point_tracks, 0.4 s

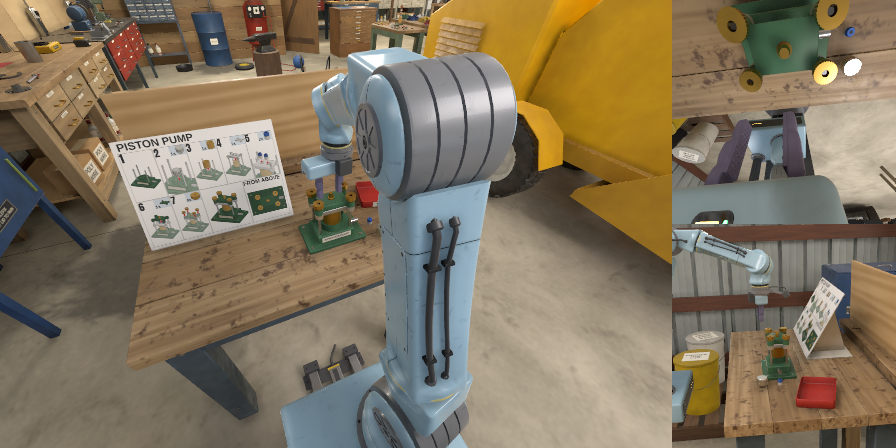R 1 -87 622, 0 73 69, 88 -32 35, 38. Base. Camera 573, 0 -73 -69
0: (335.8, 139.3, 0.540)
1: (324.7, 190.1, 0.612)
2: (346.0, 183.5, 0.632)
base: (0.000, 0.000, 0.000)

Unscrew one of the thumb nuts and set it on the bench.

0: (323.0, 146.3, 0.557)
1: (312.8, 191.2, 0.641)
2: (336.3, 191.4, 0.640)
